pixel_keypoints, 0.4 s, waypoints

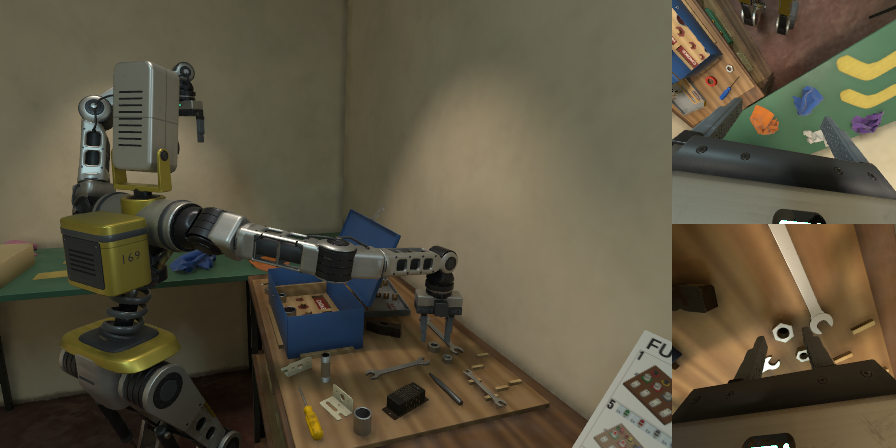R 257 292 999, -2 98 22, 100 3 -5, 50. L -501 -289 1303, -2 98 22, -89 -12 44, 110. Base. Camera 549, 2 -98 -22

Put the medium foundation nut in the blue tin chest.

R600615505 L349316500 B500500500
